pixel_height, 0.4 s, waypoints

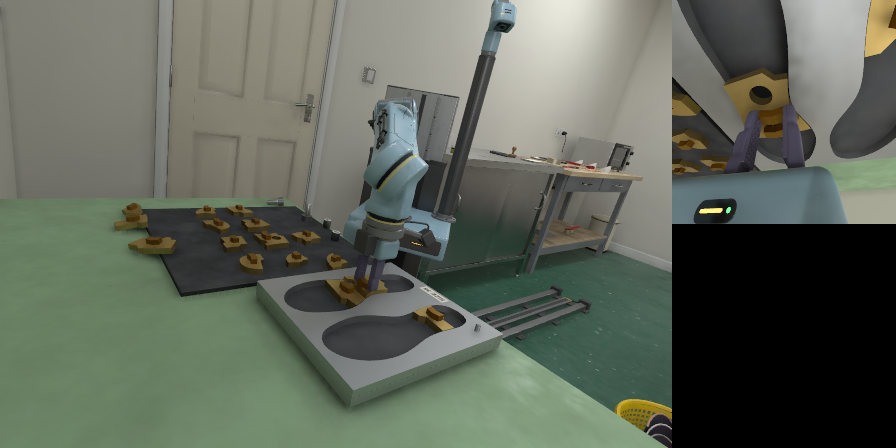R 111 286 598, 0 100 -1, 57 0 -82, 26. Camera 336, 5 31 95, 99 -17 0

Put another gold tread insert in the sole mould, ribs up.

R369284044500500500475
